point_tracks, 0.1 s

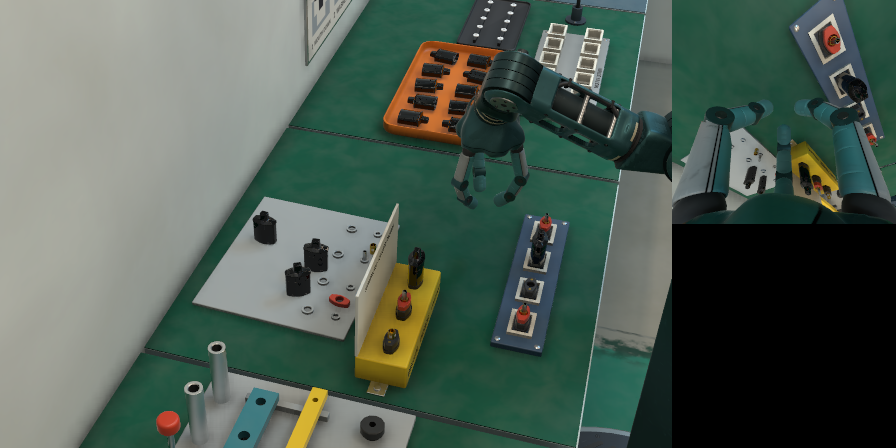R 221 -46 1505, 1 79 62, 13 61 -78, 30, tips 0 -24 152, 20 12 153, -20 12 153. Base. Camera 979, 0 -79 -62
0: (490.1, 124.0, 1.430)
1: (478.9, 182.3, 1.524)
2: (487.2, 202.2, 1.485)
3: (0.000, -0.024, 0.152)
4: (0.020, 0.012, 0.153)
5: (-0.020, 0.012, 0.153)
base: (0.000, 0.000, 0.000)

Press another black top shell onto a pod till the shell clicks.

0: (453.6, 123.2, 1.429)
1: (441.7, 182.1, 1.522)
2: (454.3, 201.4, 1.484)
3: (0.000, -0.024, 0.153)
base: (0.000, 0.000, 0.001)
